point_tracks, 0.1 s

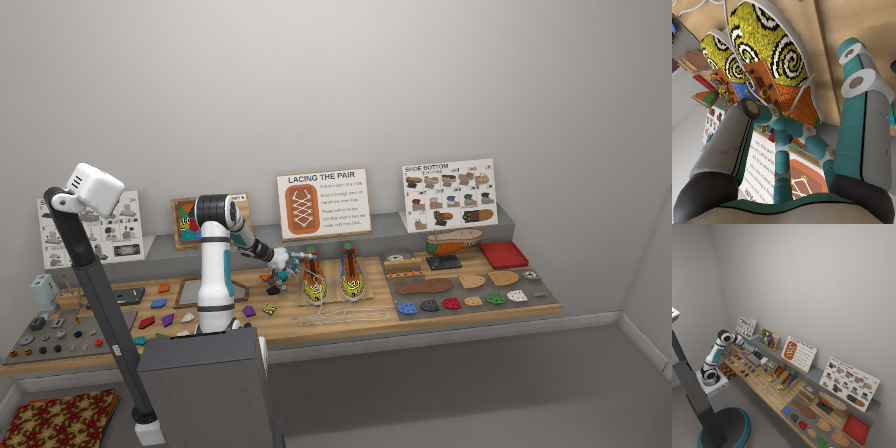R -158 184 1776, 66 41 63, -37 -54 75, 0, tips 0 -6 134, 89 -29 145, 5 4 136, -6 3 135, -93 -30 143. Base. Camera 1203, -5 -85 -53
0: (274.2, 257.5, 1.701)
1: (297.0, 269.7, 1.769)
2: (295.5, 266.7, 1.784)
3: (0.000, -0.006, 0.134)
4: (0.089, -0.029, 0.145)
5: (0.005, 0.004, 0.136)
6: (-0.006, 0.003, 0.135)
7: (-0.093, -0.030, 0.143)
base: (0.000, 0.000, 0.000)

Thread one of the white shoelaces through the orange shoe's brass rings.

3: (0.000, 0.004, 0.125)
4: (0.090, -0.029, 0.145)
5: (-0.003, -0.004, 0.128)
6: (0.002, -0.003, 0.128)
7: (-0.089, -0.029, 0.145)
